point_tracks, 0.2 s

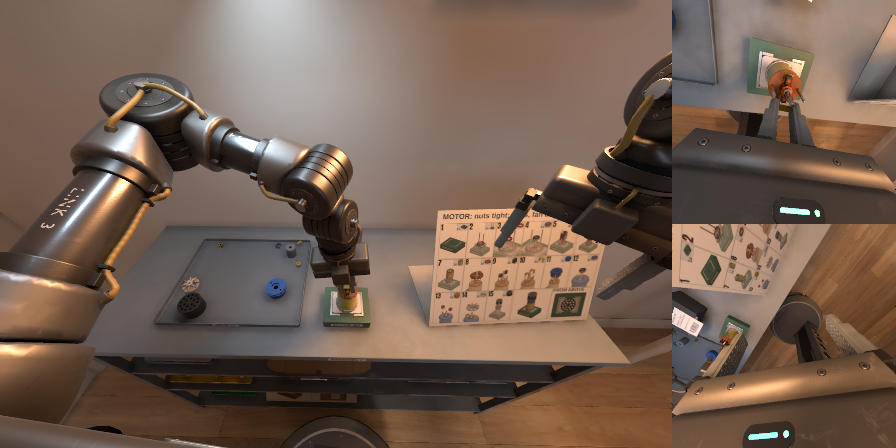R 299 52 312, 0 74 68, 70 48 -53, 110. L 24 143 510, 16 73 66, 99 -10 -12, 16. Base. Camera 589, 0 -74 -67
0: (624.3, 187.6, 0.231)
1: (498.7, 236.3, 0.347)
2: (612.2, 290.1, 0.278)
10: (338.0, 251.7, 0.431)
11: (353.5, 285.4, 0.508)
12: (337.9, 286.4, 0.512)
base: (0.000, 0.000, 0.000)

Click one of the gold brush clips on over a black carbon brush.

0: (624.1, 187.5, 0.231)
1: (498.6, 236.3, 0.347)
2: (612.1, 290.0, 0.278)
10: (338.0, 253.0, 0.435)
11: (350.1, 286.4, 0.513)
12: (341.3, 287.0, 0.516)
